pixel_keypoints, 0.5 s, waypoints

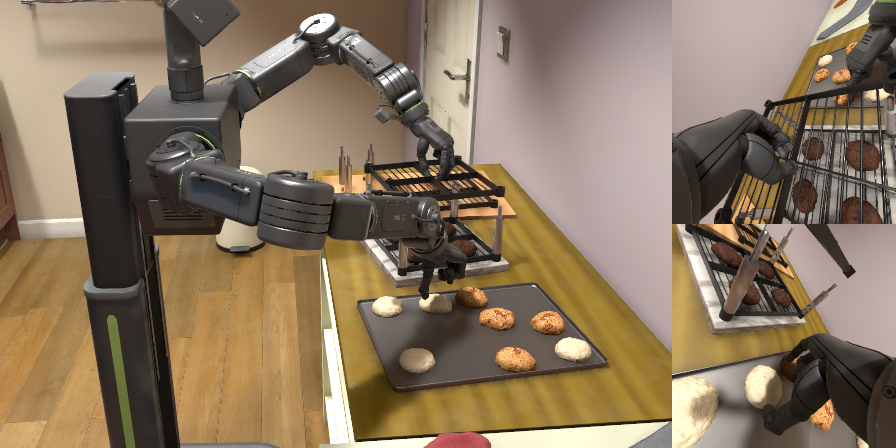R 187 118 1360, 1 92 39, 68 -30 67, 43, tips 12 1 99, 12 77 100, 5 37 62, -8 34 56, -18 32 50. L 201 -100 1521, 1 92 39, -88 -18 45, 10, tips 12 -26 104, 20 -48 105, 6 -48 105, -9 -36 47, -18 -35 45. Camera 1551, -1 -92 -39

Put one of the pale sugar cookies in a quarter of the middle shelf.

R603504501591602502609585499t500501500i500500500m500500500r500500499l500500500 L599346501592430500601432503t501488496i499505498m499506497r500500499l501501501
